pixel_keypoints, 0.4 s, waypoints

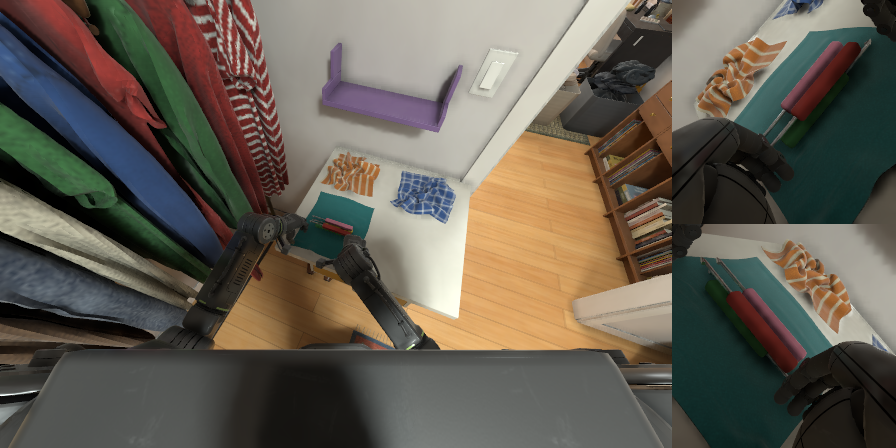R 38 93 704, -1 49 87, 15 -86 49, 42, tips 13 13 104, 18 67 105, 3 67 105, -11 68 102, -23 68 92. L -123 37 735, 1 51 86, -59 70 -41, 42, tips 13 -12 105, 18 -66 105, 3 -66 105, -10 -67 102, -23 -69 92. Base. Head 0 57. Camera 1496, 2 -54 -84

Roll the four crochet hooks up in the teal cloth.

R514514506510556500513525508t500500500i500501500m500500500r500500500 L456483504456525499470503506t500500500i500500500m500500500r500500500l500500500 B500500500
